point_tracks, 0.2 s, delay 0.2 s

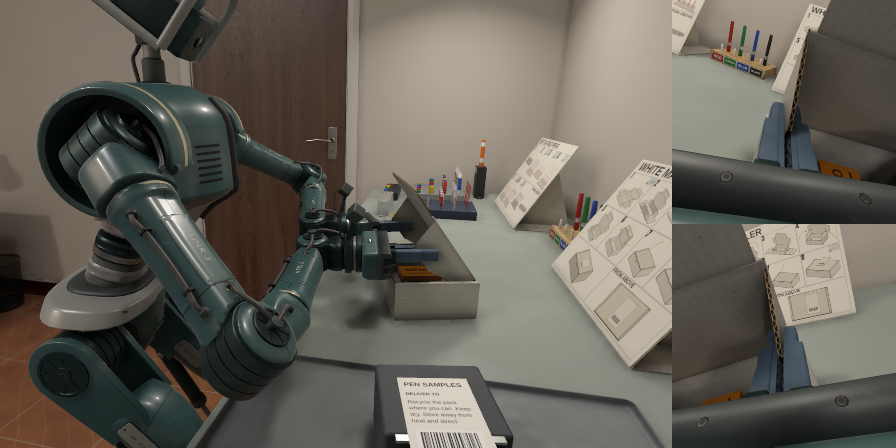R 167 52 731, 100 0 -6, -5 33 -94, 2. L 156 3 924, 99 -4 11, 12 20 -97, 2. Base. Camera 1165, 1 -96 -27
0: (361.4, 252.5, 0.737)
1: (428.6, 250.2, 0.741)
2: (430.6, 255.3, 0.720)
10: (351.8, 226.5, 0.911)
11: (406.4, 225.2, 0.914)
12: (403.6, 223.1, 0.935)
base: (0.000, 0.000, 0.000)

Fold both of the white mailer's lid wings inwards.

0: (362.0, 252.2, 0.743)
1: (427.7, 247.8, 0.757)
2: (431.7, 257.1, 0.717)
10: (351.4, 226.7, 0.911)
11: (406.0, 226.0, 0.914)
12: (403.5, 224.1, 0.934)
